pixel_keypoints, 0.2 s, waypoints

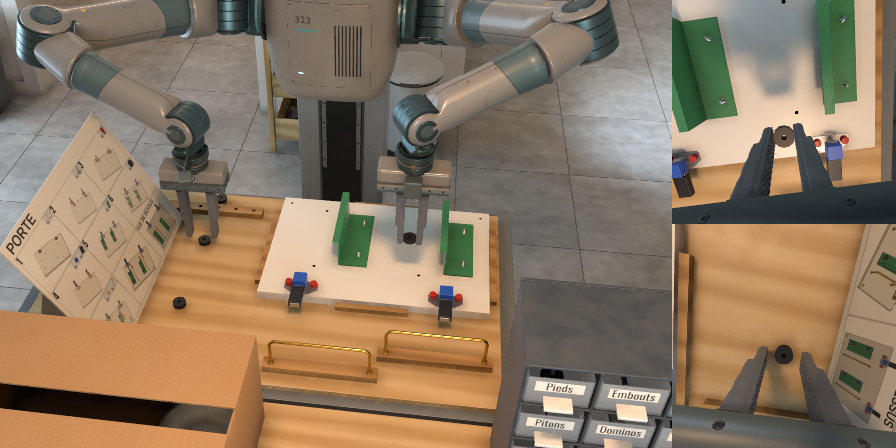R -277 12 1668, 1 77 64, -99 -6 9, 41. L 140 23 1525, 0 77 64, 99 8 -10, 24. Base. Camera 1935, -1 -76 -65

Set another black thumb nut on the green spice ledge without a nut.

R359439500 L619438512619513513609511511 B500500500
